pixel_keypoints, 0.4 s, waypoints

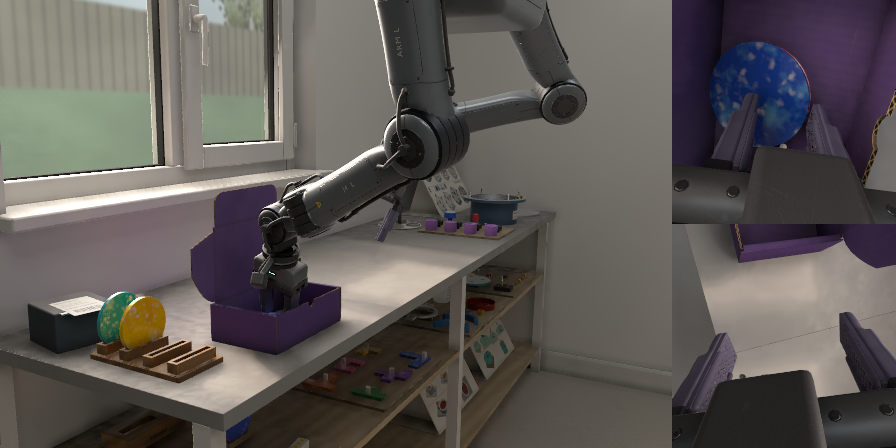R 55 4 1430, -44 90 4, -82 -42 40, 94. L -113 174 1285, -8 86 50, 84 33 -44, 45. Base. Camera 430, 0 -99 -17

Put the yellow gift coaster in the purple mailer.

R548427500 L442509467451598469429583465 B500500500
